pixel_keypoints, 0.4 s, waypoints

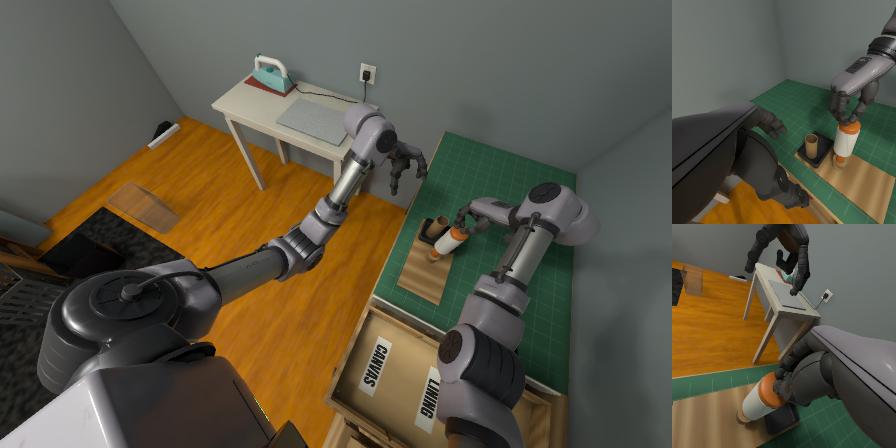R 355 11 628, -15 50 85, -37 -83 43, 1, tips 16 39 124, 21 57 125, 5 54 124, -11 40 66, -27 38 60. L 200 -115 623, 23 74 63, -83 49 -26, 85, tips 15 3 125, 25 -97 126, 5 -96 126, -11 -40 66, -27 -37 59. Base. Camera 799, 0 -47 -88

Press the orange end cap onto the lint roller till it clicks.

R656469500628514495620499505t498493502i500501500m500510506r500500499l500500500 L568376500554452498584425502t500500500i500501500m500500500r500500500l500500500 B500500500
